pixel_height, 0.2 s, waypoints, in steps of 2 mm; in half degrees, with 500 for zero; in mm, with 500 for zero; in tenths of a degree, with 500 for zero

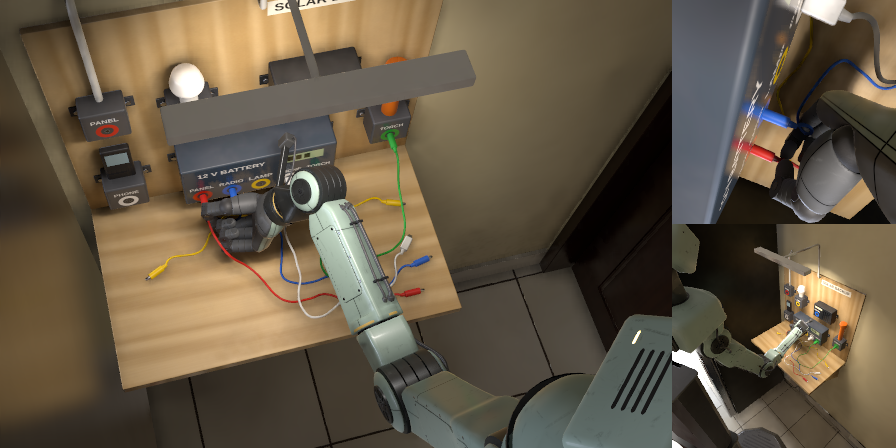R -138 1409 675, -97 25 2, 25 97 1, 0, tips 22 45 127, 25 67 130, 8 53 89, -13 48 79. Base. Camera 2405, 6 90 43, 100 -7 0

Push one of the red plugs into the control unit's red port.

R201217498t500497502i500500501m500500501r500500500 B500500500
